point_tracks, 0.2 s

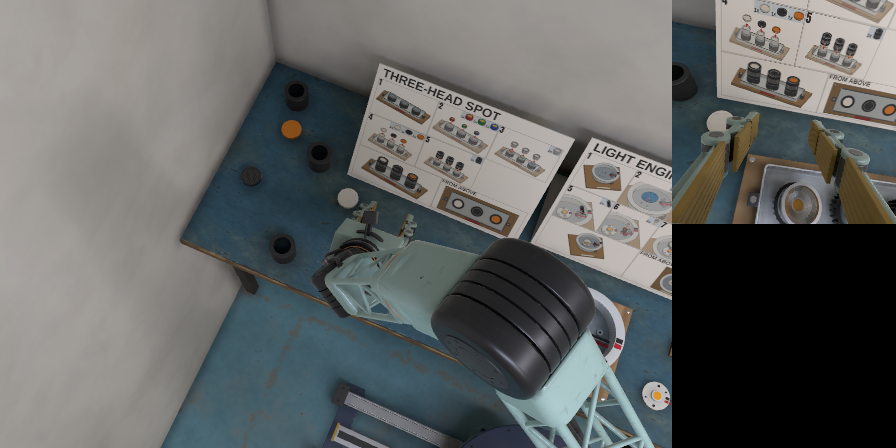R 112 -13 1377, 29 -34 90, 92 35 -17, 70. Base. Camera 1412, 1 -32 -95
0: (374.2, 236.9, 1.270)
1: (367.9, 209.7, 1.385)
2: (407.4, 224.4, 1.370)
base: (0.000, 0.000, 0.000)

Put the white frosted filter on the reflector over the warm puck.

0: (356.9, 230.1, 1.303)
1: (347.3, 198.3, 1.410)
2: (387.3, 208.8, 1.400)
